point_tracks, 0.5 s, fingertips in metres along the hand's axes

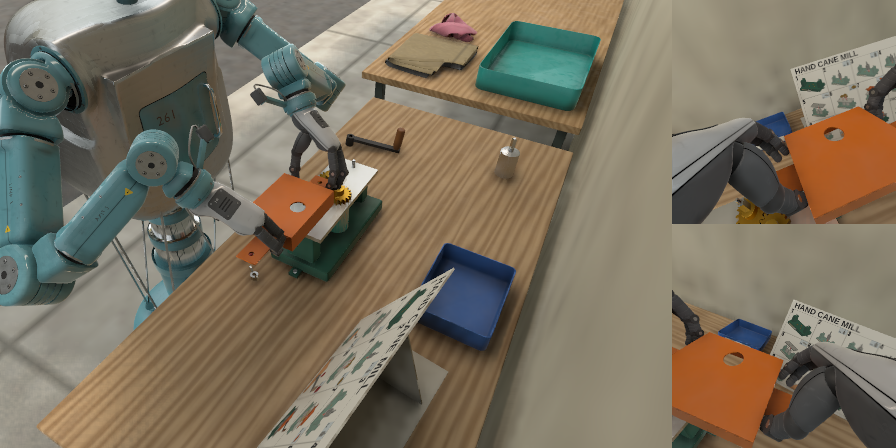R -129 18 808, 19 42 89, 82 43 -38, 54, tips 14 12 124, 22 81 125, 4 81 125. L -46 -82 917, -21 91 37, -91 -31 26, 54, tips 14 -12 125, 21 -81 126, 4 -81 125. Base. Camera 797, 1 -72 -69
0: (233.3, 201.8, 0.702)
1: (244.1, 224.5, 0.822)
2: (277.0, 243.2, 0.794)
3 thumb: (0.014, 0.012, 0.124)
4 index: (0.022, 0.081, 0.125)
5 middle: (0.004, 0.081, 0.125)
10: (323.3, 120.6, 0.872)
11: (294.3, 175.8, 0.926)
12: (328.6, 186.8, 0.907)
13 thumb: (0.014, -0.012, 0.125)
14 index: (0.021, -0.081, 0.126)
15 middle: (0.004, -0.081, 0.125)
base: (0.000, 0.000, 0.000)

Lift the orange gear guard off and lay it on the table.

0: (181.1, 254.7, 0.625)
1: (201.7, 270.3, 0.746)
2: (236.6, 292.4, 0.718)
3 thumb: (0.027, 0.012, 0.125)
4 index: (0.025, 0.081, 0.126)
10: (286.3, 156.9, 0.786)
11: (256.3, 215.6, 0.839)
12: (292.6, 228.9, 0.819)
13 thumb: (0.027, -0.012, 0.124)
14 index: (0.025, -0.080, 0.126)
15 middle: (0.004, -0.082, 0.125)
